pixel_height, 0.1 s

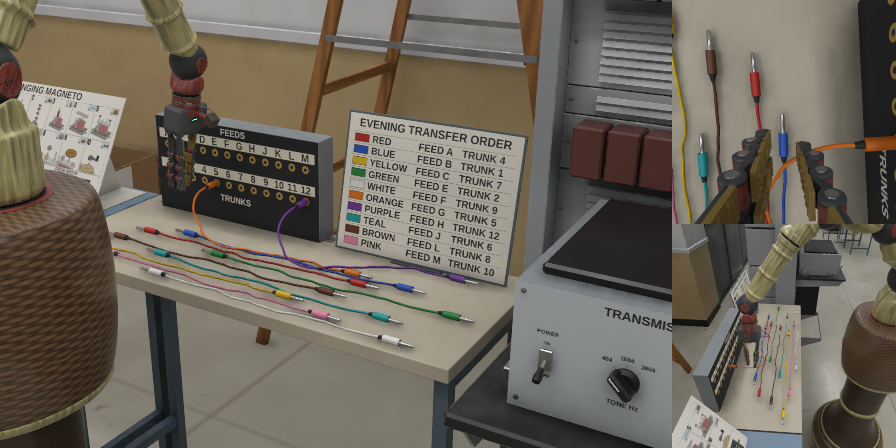R -356 664 1988, -12 99 7, 56 1 83, 22. Base. Camera 803, 0 36 93, 100 1 0

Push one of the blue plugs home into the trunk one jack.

R173176139500500500500 B500500500
